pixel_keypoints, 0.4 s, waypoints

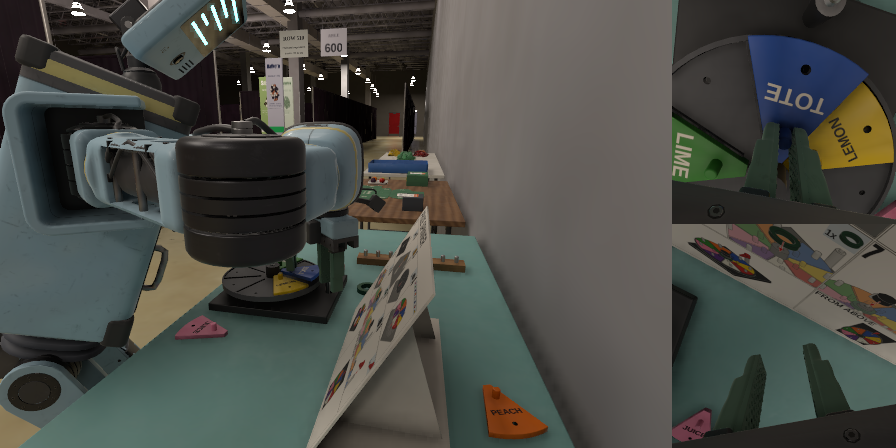R -9 98 635, 1 96 27, 48 23 -85, 32. L -114 104 923, 5 97 26, -17 26 -95, 10. Base. Camera 433, 0 -96 -27

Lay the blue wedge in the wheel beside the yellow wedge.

R494483501487574500501590501 L451497504453566509456563498 B500500500
